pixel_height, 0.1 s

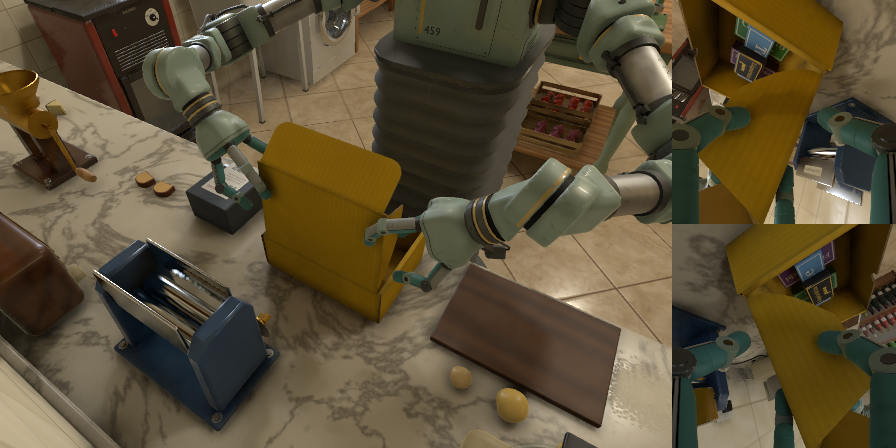R -140 481 548, 56 71 -43, 80 -59 6, 66, tips 0 -41 146, 36 21 146, -35 20 146. L 74 479 408, -62 70 34, 25 60 -76, 67, tips 0 41 147, 36 -21 147, -36 -20 146. Base. Camera 662, -2 72 69, 100 3 0

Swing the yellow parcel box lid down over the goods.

R266191180498495501501t500500500i500502500m499500500 L388245182498504501501t500500500i500498500m501499500 B500500500
